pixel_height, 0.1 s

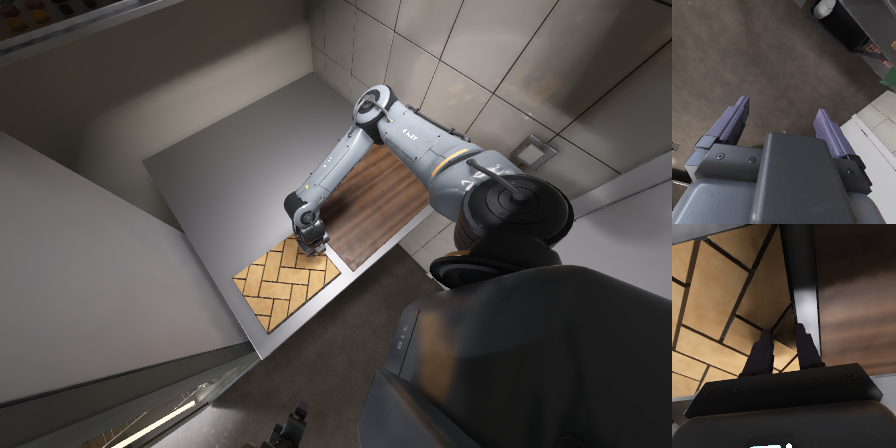R -73 796 235, 0 100 0, 77 0 64, 32. L -117 806 -279, 0 100 0, 43 0 90, 94. Base. Head -64 67. Camera 843, 0 92 39, 100 0 0

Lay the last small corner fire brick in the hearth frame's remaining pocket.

R315249040500500500493 L294425037 B500500500 E500500
